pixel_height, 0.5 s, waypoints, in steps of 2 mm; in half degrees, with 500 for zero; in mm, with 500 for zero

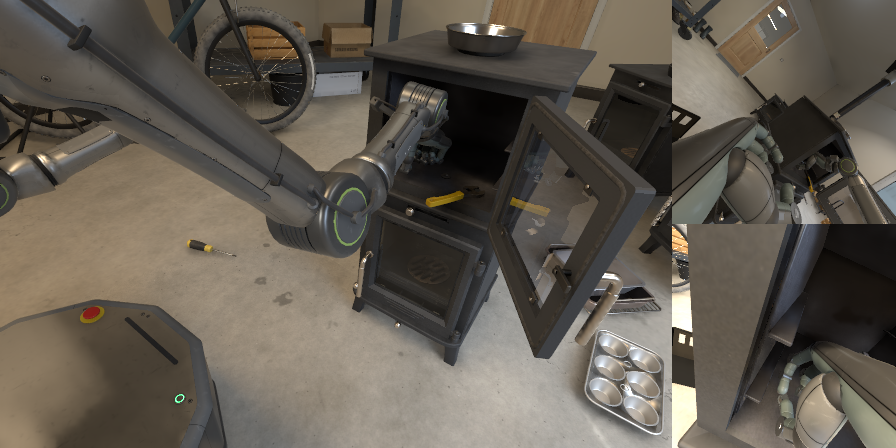R 189 411 797, -11 97 19, 60 -9 79, 0, tips 16 43 128, 28 65 131, 8 53 88, -12 48 78, -25 47 70. L -219 319 808, 81 0 -59, -59 -1 -81, 19, tips 20 -30 128, 20 -82 130, 7 -51 88, -12 -48 78, -26 -47 71. Camera 921, 2 59 81, 100 -3 0

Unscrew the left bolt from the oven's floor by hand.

R408168254500500500503t494497499i504504500m500500500r500500500l500500500 L236124301500500500501t500500500i500500500m500500500r500500499l500500499
